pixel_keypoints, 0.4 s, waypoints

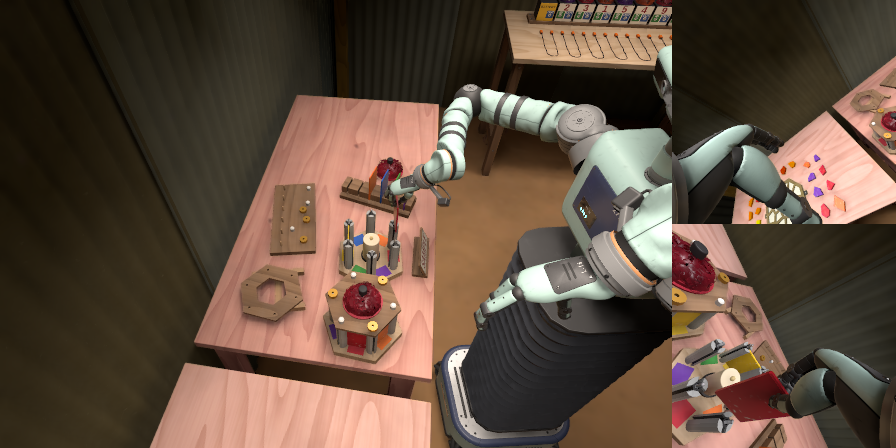R 171 -62 1179, -2 42 91, -100 -4 0, 0, tips 13 33 104, 20 45 106, 5 46 105. L 224 109 502, 3 65 76, 100 -5 0, 81, tips 13 10 103, 18 -89 104, 3 -90 105. Base. Camera 1987, -3 -65 -76

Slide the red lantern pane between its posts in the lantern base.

R567445514562476512558476512t501512496i499494498m500496498 L722542501 B500500500
